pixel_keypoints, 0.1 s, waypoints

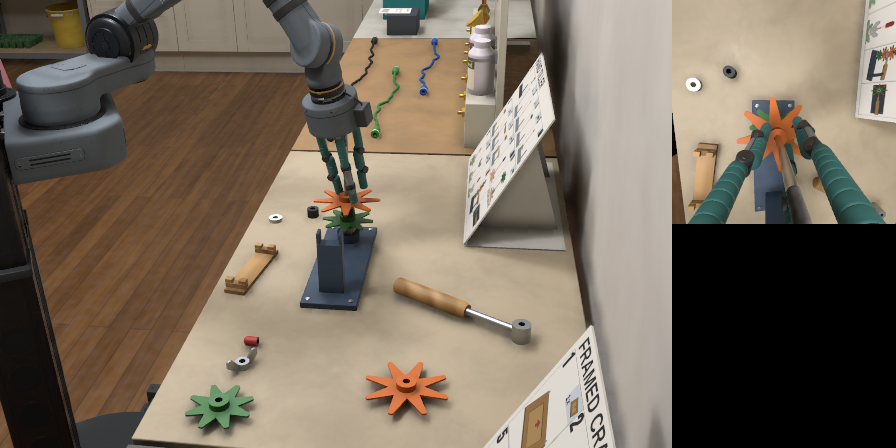R 29 -68 1590, 21 80 56, 80 -47 38, 40. Base. Camera 792, -4 -89 -46

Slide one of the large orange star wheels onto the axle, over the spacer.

R501364500499458499528433501 B500500500
